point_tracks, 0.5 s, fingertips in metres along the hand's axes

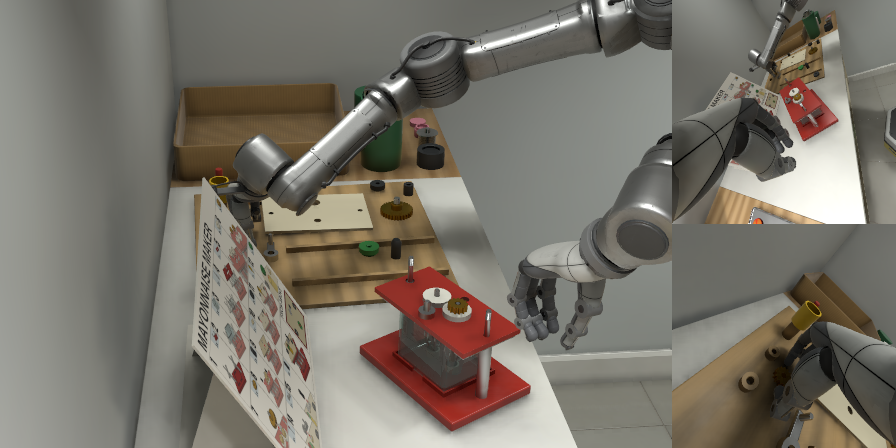R -170 26 1816, 0 86 51, -31 -48 82, 21, tips 15 24 122, 17 76 123, 7 47 80, -11 43 71. L 259 124 1164, 0 88 48, 60 39 -70, 14, tips 16 -35 134, 25 -66 135, 6 -66 135, -11 -66 131. Base. Camera 925, 0 -87 -49
0: (238.2, 179.2, 1.755)
1: (244.1, 243.1, 1.799)
2: (238.7, 231.9, 1.833)
3 thumb: (0.015, 0.024, 0.122)
4 index: (0.017, 0.076, 0.123)
5 middle: (0.007, 0.047, 0.080)
6 ring: (-0.011, 0.043, 0.071)
10: (568.7, 240.4, 1.106)
11: (568.3, 336.5, 1.152)
12: (546.1, 323.0, 1.176)
13 thumb: (0.016, -0.035, 0.134)
14 index: (0.025, -0.066, 0.135)
15 middle: (0.006, -0.066, 0.135)
16 ring: (-0.011, -0.066, 0.131)
base: (0.000, 0.000, 0.000)

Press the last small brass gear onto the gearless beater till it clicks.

0: (238.0, 179.3, 1.755)
1: (243.0, 241.4, 1.805)
2: (239.4, 233.8, 1.827)
3 thumb: (0.017, 0.033, 0.122)
4 index: (0.018, 0.066, 0.123)
5 middle: (0.007, 0.047, 0.079)
10: (568.4, 240.4, 1.106)
11: (568.0, 336.5, 1.152)
12: (545.8, 323.0, 1.176)
13 thumb: (0.016, -0.036, 0.134)
